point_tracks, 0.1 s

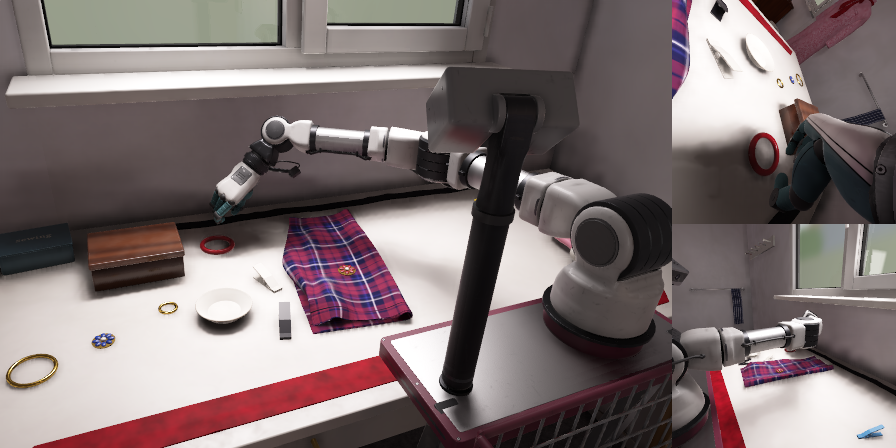R -263 -13 1261, -42 70 58, -47 38 -80, 18, tips 17 24 107, 17 70 107, 6 44 75, -10 41 66. Camera 652, 6 -88 -47
0: (241.2, 180.2, 1.192)
1: (230.0, 214.6, 1.277)
2: (219.9, 220.5, 1.246)
3: (0.017, 0.024, 0.107)
4: (0.017, 0.070, 0.107)
5: (0.006, 0.044, 0.075)
6: (-0.010, 0.041, 0.066)

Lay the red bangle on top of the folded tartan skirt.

0: (240.7, 186.8, 1.200)
1: (229.6, 220.5, 1.285)
2: (219.5, 226.5, 1.255)
